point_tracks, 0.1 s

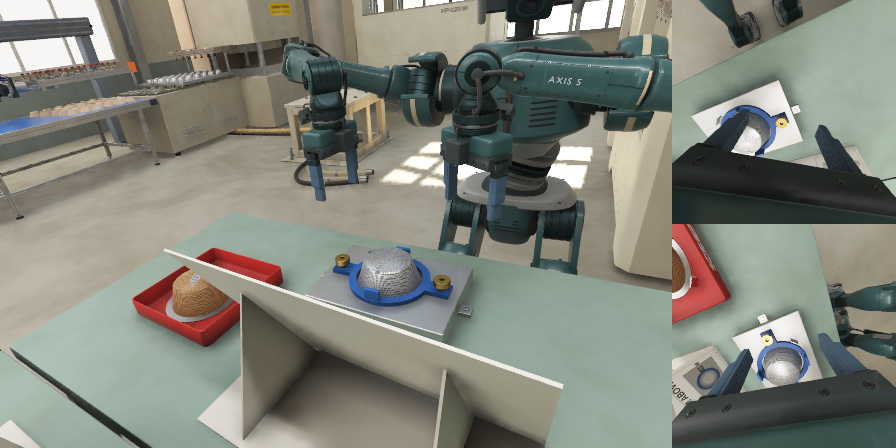R 3 -78 779, 13 89 44, 64 -41 64, 92. L 229 -38 650, 11 88 45, 41 38 -83, 92. Base. Camera 478, -11 -88 -45
0: (328.5, 125.4, 0.726)
1: (317.8, 194.6, 0.743)
2: (353.2, 175.4, 0.815)
10: (474.3, 130.2, 0.595)
11: (495.3, 212.4, 0.603)
12: (448.4, 190.6, 0.696)
base: (0.000, 0.000, 0.000)

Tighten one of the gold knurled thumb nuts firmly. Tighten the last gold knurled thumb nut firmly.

0: (328.2, 124.0, 0.726)
1: (317.6, 193.2, 0.744)
2: (353.0, 173.9, 0.816)
10: (475.3, 128.1, 0.595)
11: (496.5, 210.3, 0.603)
12: (449.4, 188.7, 0.696)
